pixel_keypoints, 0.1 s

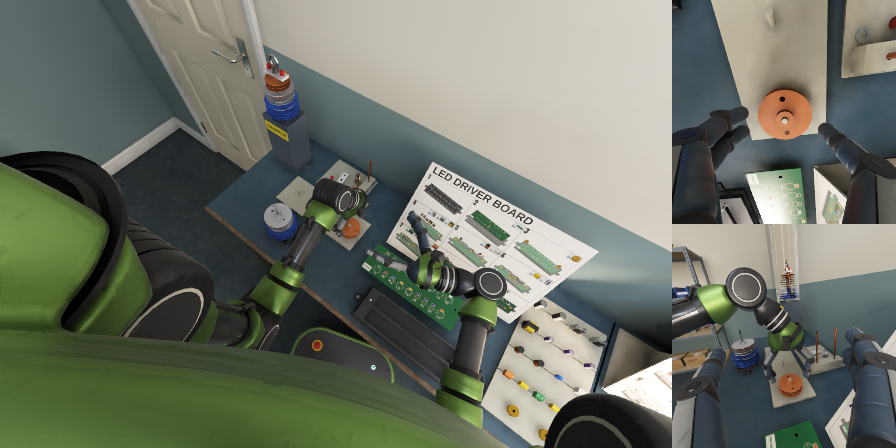R 140 26 693, -62 -69 36, 78 -55 29, 126, tips 0 -75 146, 12 74 147, -12 74 147. L 46 -4 891, 0 46 89, 78 -56 29, 76, tips 0 47 145, 12 -46 147, -12 -46 147. Camera 848, 0 -46 -89

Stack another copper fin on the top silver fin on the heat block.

R590568500t500500500i500500500m500500500 L515470514523488510503510514t500495500i500505500m500505500
